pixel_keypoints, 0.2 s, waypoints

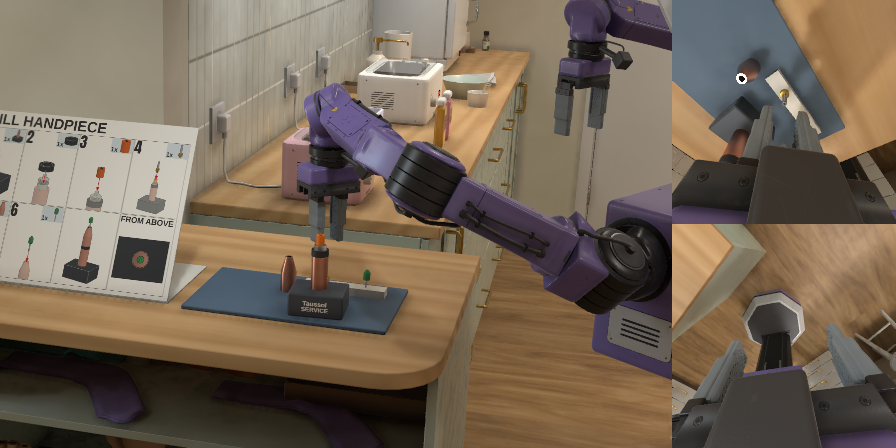R 444 -181 2044, -4 96 29, 72 -18 67, 94. L -15 17 1877, -4 96 29, 86 -12 50, 27. Base. Camera 676, 4 -96 -29

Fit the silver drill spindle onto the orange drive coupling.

R747253500 L492421502502521502478526502 B500500500
